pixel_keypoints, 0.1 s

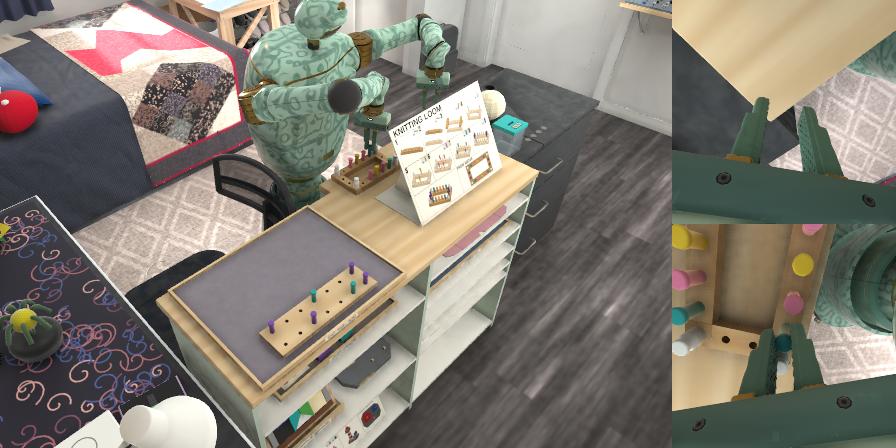R 115 -262 1760, -4 82 57, -93 -24 29, 14. L 336 -426 1879, 2 74 67, -99 -10 13, 28. Base. Camera 1050, -2 -74 -67

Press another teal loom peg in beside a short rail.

R536339505536389506530387504 L596276500 B500500500
